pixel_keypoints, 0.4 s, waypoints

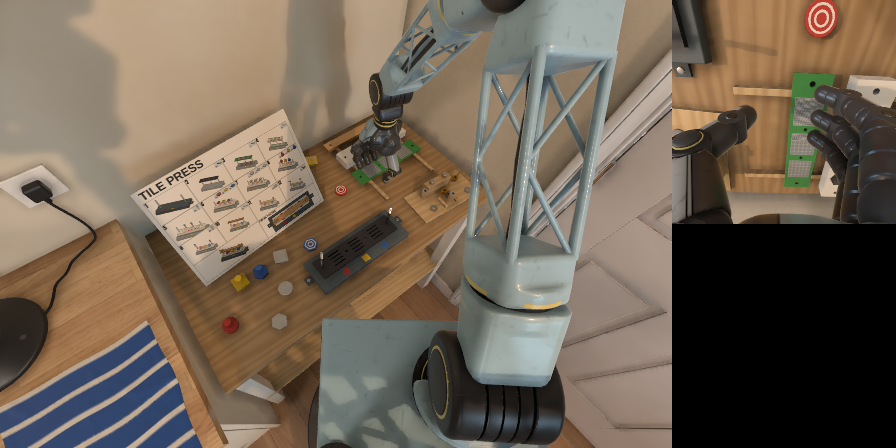R 124 -171 1003, -1 52 86, -60 -69 41, 63, tips 0 -44 176, 30 42 178, 0 42 178, -30 42 178. Base. Head 1 59. Camera 1646, 0 -52 -85

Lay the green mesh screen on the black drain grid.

R559344554562401548543375550t500500500i500501500m500501500r500501500
